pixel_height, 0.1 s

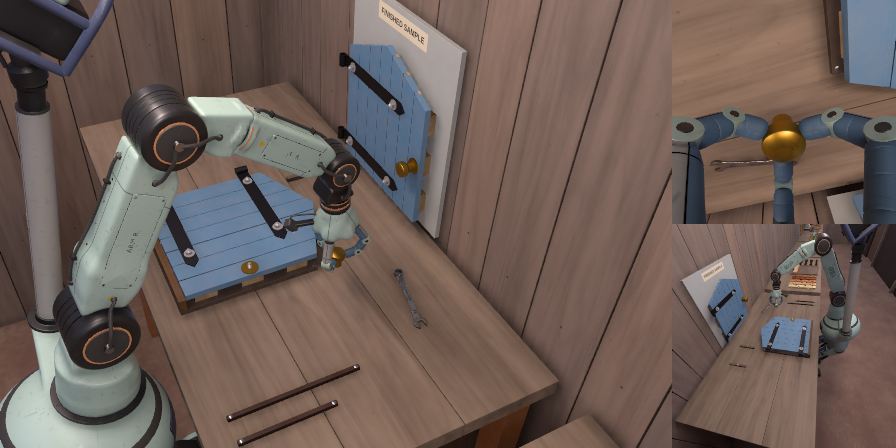R 18 971 1028, 3 100 7, 31 -7 95, 30, tips 0 -23 132, 20 11 132, -20 11 132. Base. Camera 1070, 1 65 76, 100 -2 0

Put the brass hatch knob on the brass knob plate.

R310252105500482501485t500506497i492495495m508495495 B500500500
